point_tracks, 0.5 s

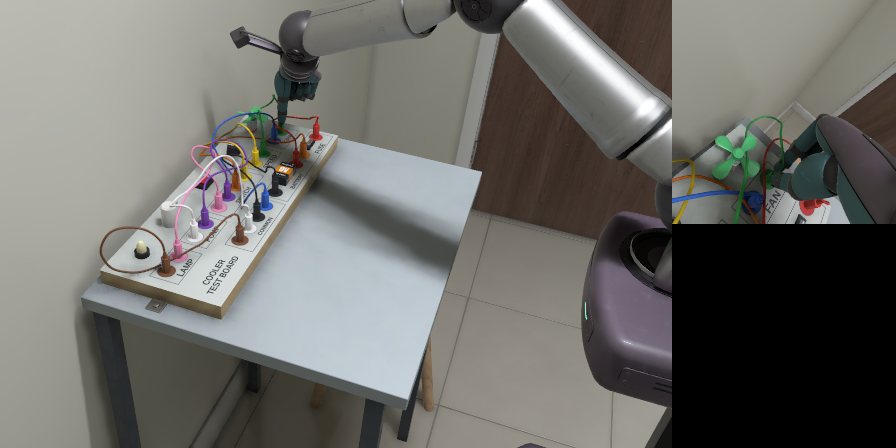R -100 -207 1317, -21 77 61, 7 -61 79, 0, tips 13 37 126, 17 51 126, 7 46 62, -10 43 55, -22 42 51. Base. Camera 1534, 7 -79 -61
0: (292.1, 53.5, 1.244)
1: (280.5, 114.8, 1.309)
2: (281.9, 109.6, 1.325)
3: (0.013, 0.037, 0.126)
4: (0.017, 0.051, 0.126)
5: (0.007, 0.046, 0.062)
6: (-0.010, 0.043, 0.055)
7: (-0.022, 0.042, 0.051)
base: (0.000, 0.000, 0.000)

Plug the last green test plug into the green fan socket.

0: (292.1, 53.7, 1.245)
1: (277.8, 125.0, 1.280)
2: (284.6, 100.3, 1.355)
3: (0.016, -0.018, 0.121)
4: (0.015, 0.106, 0.124)
5: (0.007, 0.042, 0.073)
6: (-0.010, 0.040, 0.065)
7: (-0.021, 0.039, 0.058)
